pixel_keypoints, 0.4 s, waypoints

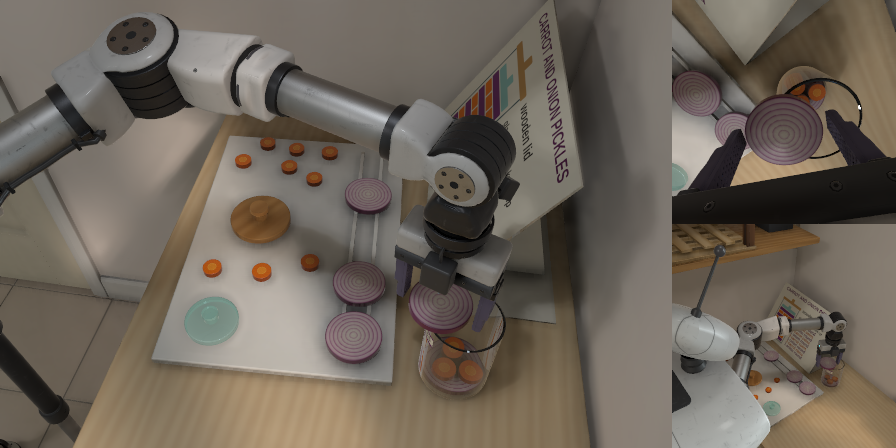R 124 92 703, 1 66 75, 86 38 -35, 86. Base. Camera 717, -1 -66 -75

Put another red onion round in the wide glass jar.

R561491549556598525634615481
